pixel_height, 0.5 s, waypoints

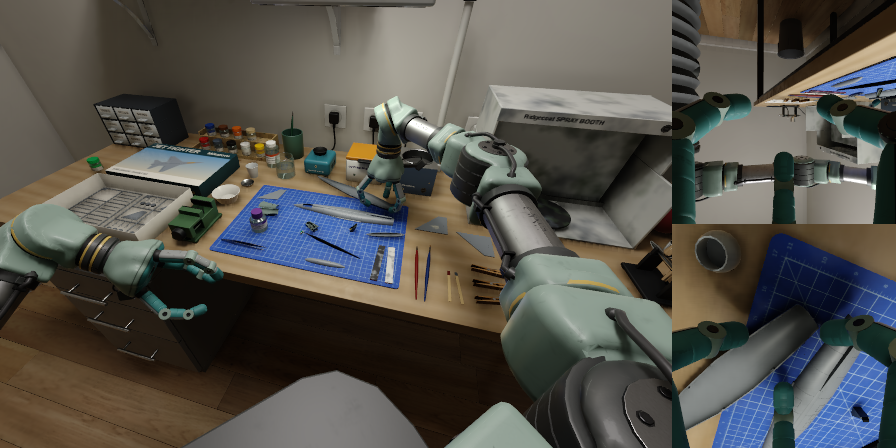R 129 468 657, 0 100 0, -42 0 -91, 61, tips 0 -38 139, 34 19 140, -33 19 140. L -226 408 319, 84 53 3, -30 42 86, 58, tips 0 37 146, 32 -19 147, -32 -19 147. Camera 493, 0 64 77, 100 0 0

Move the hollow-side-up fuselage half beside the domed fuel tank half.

R374195042500519500503t500498503i501501502m499501502 L207286085500500500501t500500500i500500500m500500500
